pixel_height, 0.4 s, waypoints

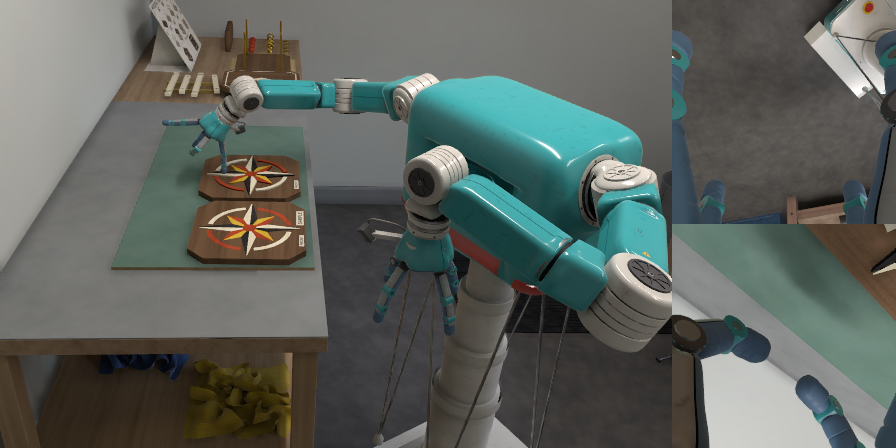R -336 703 1568, -67 74 1, -1 0 -100, 26, tips 0 -20 111, 96 0 108, 0 20 111, -95 0 109. L 156 595 808, 0 100 0, -54 0 84, 126, tips 0 73 123, 73 0 123, 0 -73 123, -73 0 123. Base. Camera 793, 3 50 87, 100 -5 0

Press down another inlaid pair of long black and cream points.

R193146097499501494504t500496500i499500502m500504500r499500500 L416300199500500500500 B500500500
